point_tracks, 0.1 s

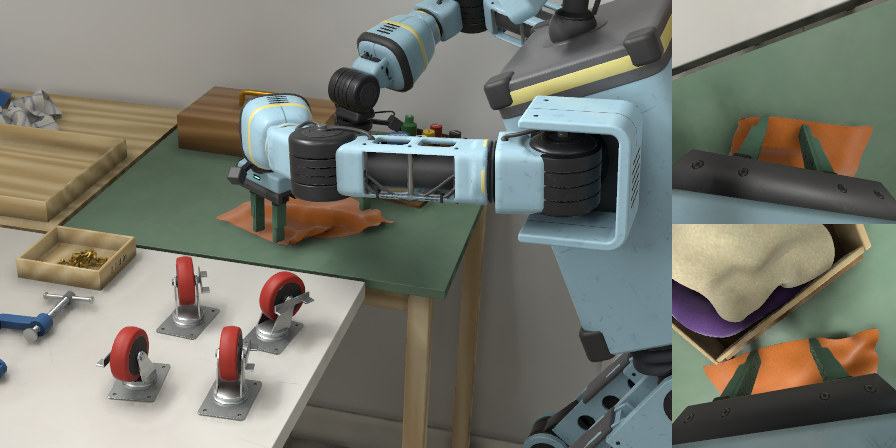R 30 -52 2087, -1 90 44, 60 36 -71, 68. L -118 9 1958, -1 90 44, -68 -33 66, 43. Base. Camera 1748, 1 -90 -44
0: (352.1, 135.0, 2.034)
1: (336.7, 187.2, 2.118)
2: (365.7, 203.1, 2.055)
10: (266.7, 165.2, 1.905)
11: (256.2, 222.2, 1.979)
12: (279.3, 234.5, 1.938)
base: (0.000, 0.000, 0.000)

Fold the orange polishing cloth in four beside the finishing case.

0: (351.9, 136.8, 2.036)
1: (336.8, 189.1, 2.120)
2: (365.7, 204.9, 2.057)
10: (266.9, 167.9, 1.907)
11: (255.6, 224.5, 1.982)
12: (279.7, 237.4, 1.938)
